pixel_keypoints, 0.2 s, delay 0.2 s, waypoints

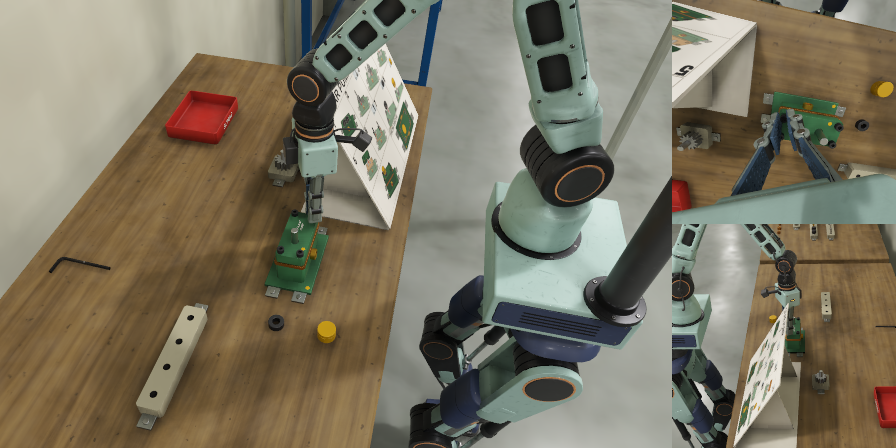R -42 -28 1022, -4 69 72, 23 71 -67, 12. Base. Camera 822, 3 -69 -72

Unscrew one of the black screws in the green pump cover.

R477403499472473492481479506 B500500500
